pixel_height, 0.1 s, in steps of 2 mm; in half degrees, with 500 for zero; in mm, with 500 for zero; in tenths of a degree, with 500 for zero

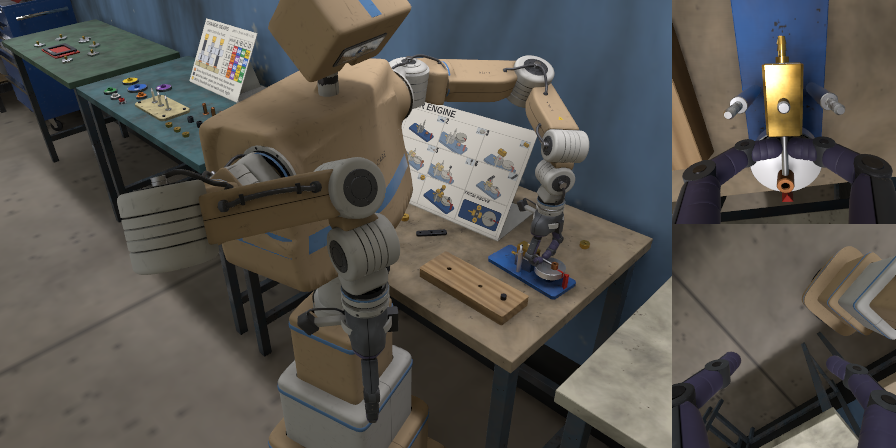R 4 637 558, 0 100 0, -3 0 100, 80, tips 0 -49 146, 0 48 147. L 435 880 1120, 1 100 1, 81 -1 58, 3, tips 0 10 130, 0 -9 131. Base. Camera 1794, -4 55 83, 100 7 0

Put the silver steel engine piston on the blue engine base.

R368383578500500500501t500500500i500500500 L541261457500500500510t500507500i500493499 B500500500
